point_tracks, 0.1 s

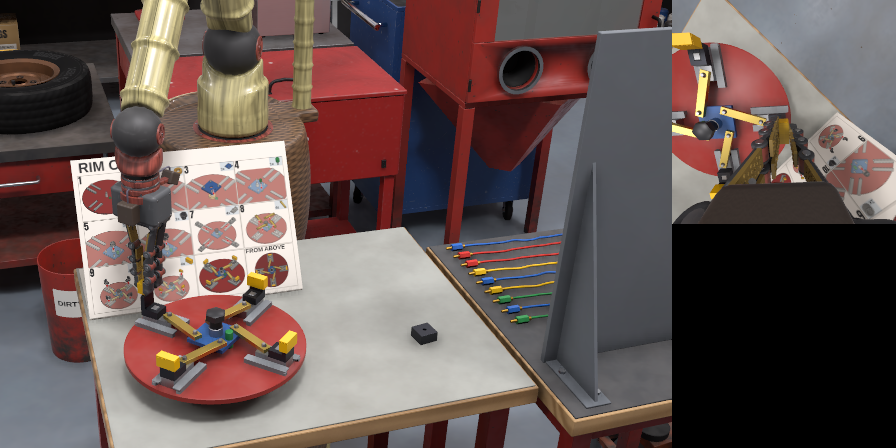R -333 95 1704, -4 88 47, -89 -25 38, 14. Base. Camera 1041, 4 -88 -47
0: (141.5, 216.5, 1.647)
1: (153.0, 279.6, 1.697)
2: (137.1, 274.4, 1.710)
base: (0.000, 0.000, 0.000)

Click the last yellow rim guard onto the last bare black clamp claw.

0: (142.5, 221.7, 1.653)
1: (151.8, 284.1, 1.703)
2: (139.3, 279.8, 1.714)
